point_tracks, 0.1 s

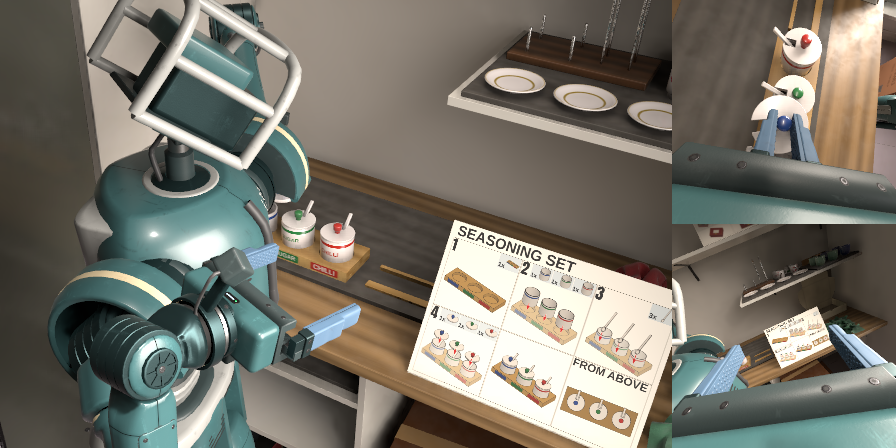R -31 62 852, 67 -25 70, 71 49 -50, 110. L -120 -86 1836, 46 86 22, -49 46 -74, 18. Base. Camera 1089, 4 -84 -55
0: (215.3, 321.9, 0.768)
1: (263.1, 251.4, 0.885)
2: (350.4, 318.2, 0.820)
10: (254.7, 136.6, 1.810)
11: (276.3, 187.9, 1.822)
12: (285.6, 180.7, 1.850)
base: (0.000, 0.000, 0.000)

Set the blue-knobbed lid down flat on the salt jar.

0: (215.5, 321.7, 0.768)
1: (263.3, 251.2, 0.885)
2: (350.6, 318.0, 0.820)
10: (242.1, 137.7, 1.825)
11: (258.8, 190.1, 1.832)
12: (269.1, 185.0, 1.852)
